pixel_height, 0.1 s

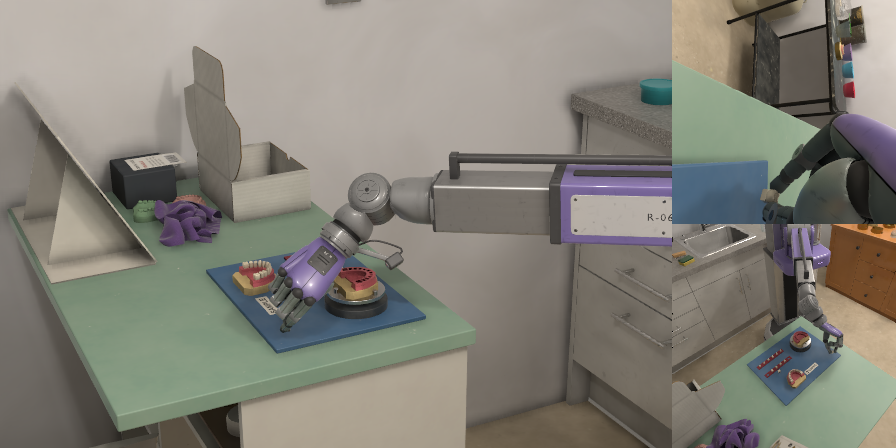R -93 774 1555, -54 82 21, -37 0 -93, 0, tips 15 38 123, 20 59 122, 6 37 87, -9 31 78, -19 32 71. Base. Camera 812, -1 37 93, 100 2 0

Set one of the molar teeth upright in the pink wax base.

R286317041t501506498i500495499m500500500r500500499l500500501 B500500500
